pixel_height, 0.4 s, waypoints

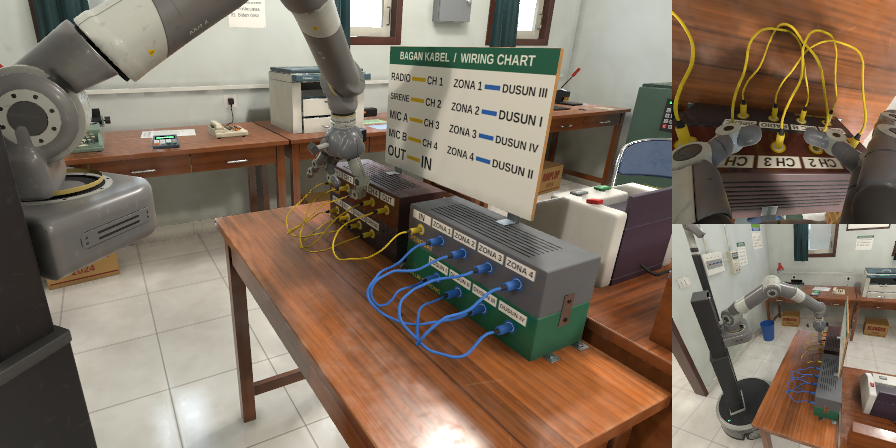R 24 350 1113, 3 99 16, -56 -12 82, 52, tips 0 -40 160, 30 122 159, 0 35 161, -30 125 157. Base. Camera 494, 0 37 93, 100 0 0

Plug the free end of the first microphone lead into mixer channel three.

R332174203502506488499t500502500i500503497m500500500r500500500 B500500500
